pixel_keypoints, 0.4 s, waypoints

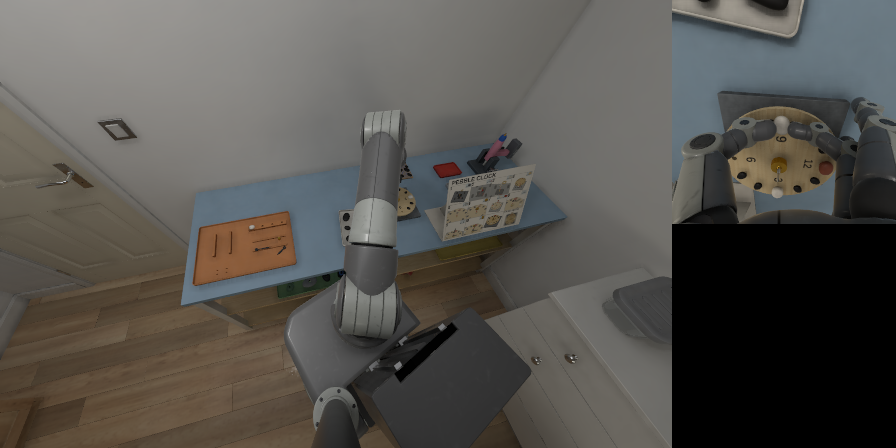R 240 -115 1138, 1 57 82, -23 -79 56, 13, tips 0 -21 158, 30 95 177, 0 15 160, -30 95 176. Base. Head -34 57. Camera 940, 0 -55 -83

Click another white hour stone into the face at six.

R550441507546469509545464501t500504499i500501499m500489495r500501499 B500500499 E501500
